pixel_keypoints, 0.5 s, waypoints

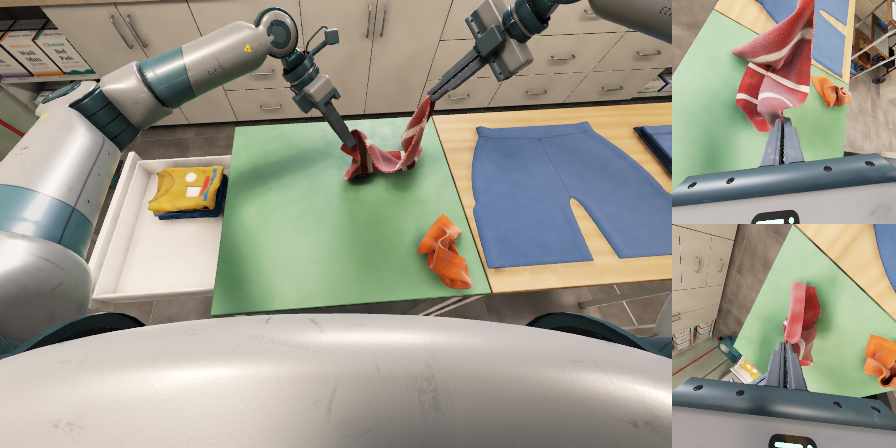R 225 -293 584, -47 25 84, 49 87 1, 3. L 31 -202 632, 54 53 65, 41 51 -75, 3. Base. Head 0 63. Camera 1468, 0 -45 -89

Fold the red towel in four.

R627202363581282408587299397 L435262344466350382462341390 B500500500
